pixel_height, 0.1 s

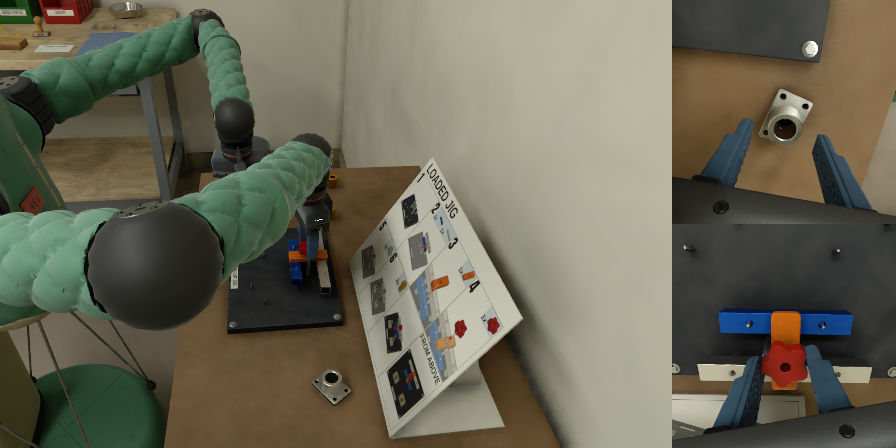R -29 681 817, 0 100 0, -37 0 93, 38. L -195 705 1011, 0 100 0, -100 0 -1, 54. Camera 764, 3 61 80, 100 -4 0

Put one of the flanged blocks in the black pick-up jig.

R307245083500557500462 L241198059
